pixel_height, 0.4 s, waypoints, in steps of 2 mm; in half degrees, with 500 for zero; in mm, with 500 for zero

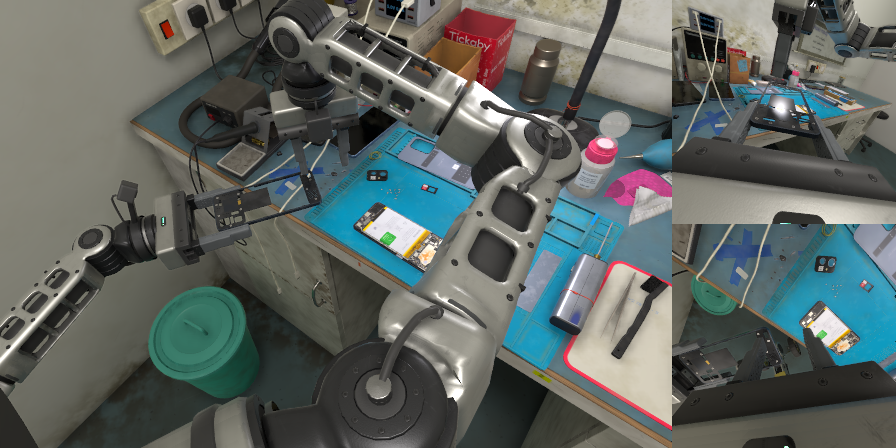R -62 451 470, 0 100 0, 98 0 19, 52. L -198 490 411, 96 0 29, 29 0 -96, 73. Camera 1353, -8 79 61, 100 9 0

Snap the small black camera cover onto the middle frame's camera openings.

R355149436500522500500 L238211432501500501490
